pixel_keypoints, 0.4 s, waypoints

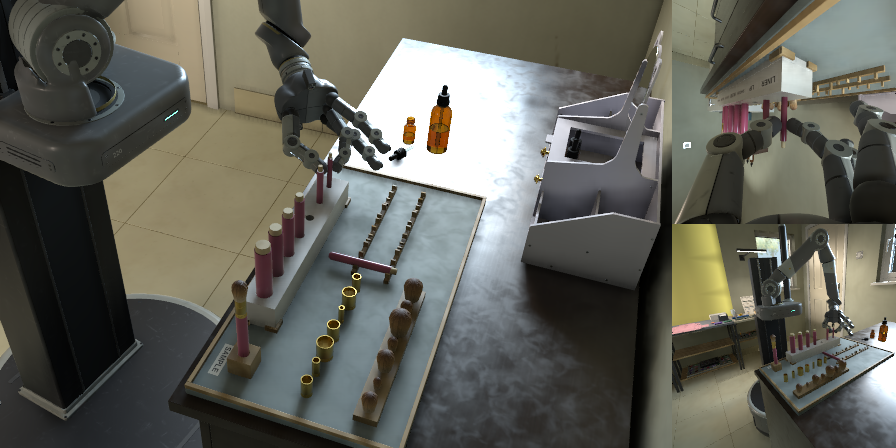R -15 -107 1319, 30 88 -35, 94 -21 27, 5, tips 0 -15 176, 30 95 176, 0 13 178, -30 95 177. Base. Camera 865, 3 -77 -64

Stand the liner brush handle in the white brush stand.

R471321500481410499500403501t500493500i500515492m500507500r500515492
